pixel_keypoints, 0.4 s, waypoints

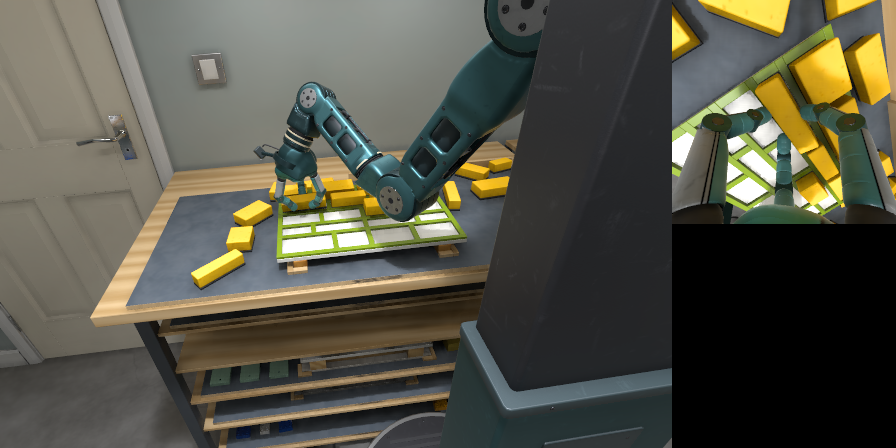R -80 -57 893, 7 68 73, 80 -47 36, 37, tips 0 -25 152, 26 15 153, -21 12 152. Base. Camera 1404, -5 -83 -55

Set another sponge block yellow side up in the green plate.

R461405501459470504474459499t500503499i492496498m505496498 B500500500
